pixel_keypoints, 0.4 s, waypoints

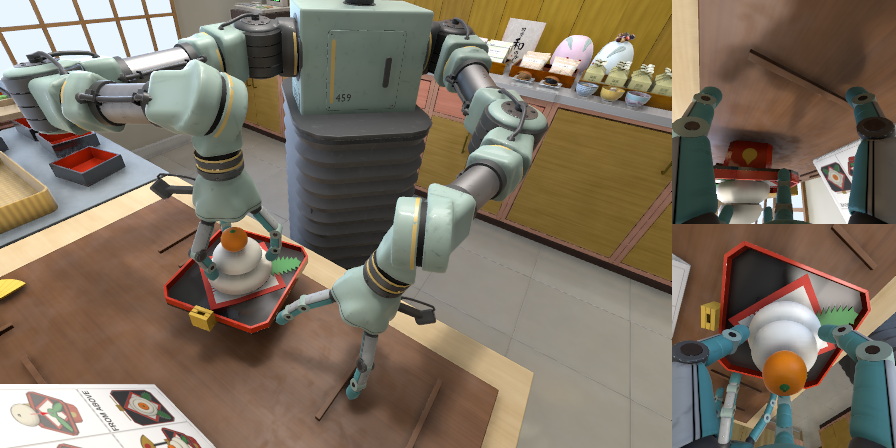R -159 45 535, -5 78 62, 51 -52 69, 88, tips 0 -52 146, 45 25 146, -45 26 147. L -4 172 511, -42 68 60, 35 73 -58, 142, tips 0 82 147, 71 -41 147, -71 -41 146. Base. Camera 515, 5 -77 -63

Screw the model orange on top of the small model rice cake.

R389447500369565510429518492t500500500i500499500m500500500 L533600502t500500500 B500500499
